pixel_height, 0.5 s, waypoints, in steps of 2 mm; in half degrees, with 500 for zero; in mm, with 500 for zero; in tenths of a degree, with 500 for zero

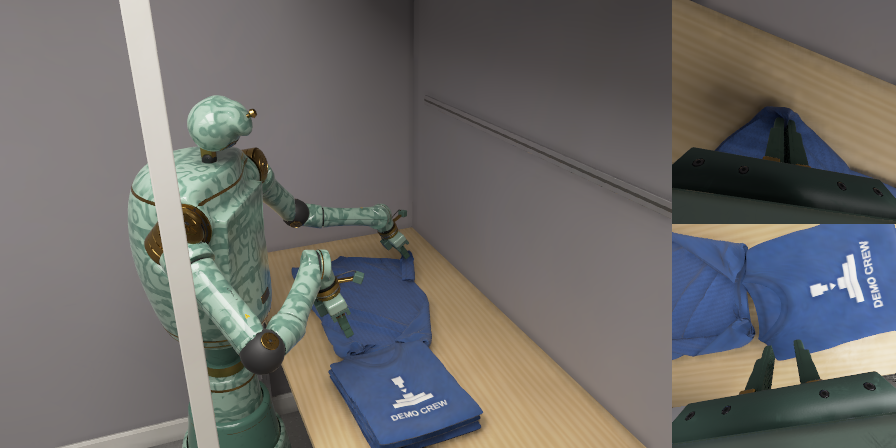R -13 890 1337, 32 94 11, 31 0 -95, 28. L 204 1019 1990, 46 85 26, 45 3 -89, 4. Base. Camera 1072, -2 41 91, 100 4 0

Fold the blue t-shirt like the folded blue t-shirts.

R345327091 L391242053499501500502 B500500500
